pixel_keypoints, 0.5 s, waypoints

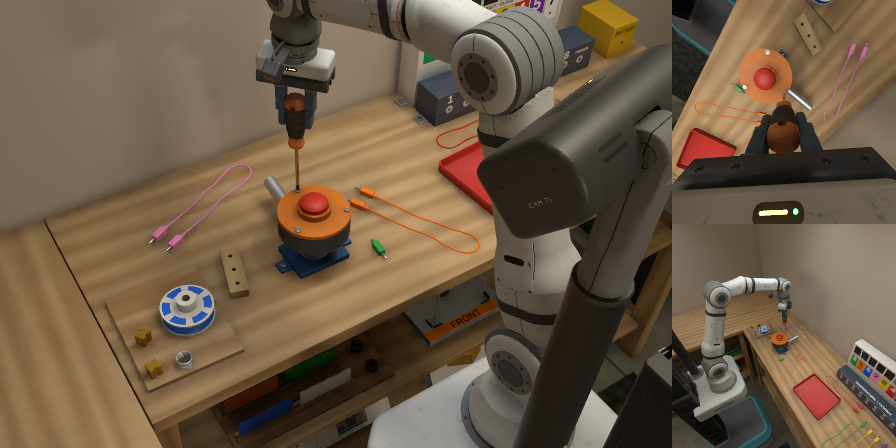R -62 -167 1294, -3 70 71, -97 -20 16, 31. Base. Camera 1920, 2 -71 -71

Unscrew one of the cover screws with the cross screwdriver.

R462245501470332514453351489 B500500500
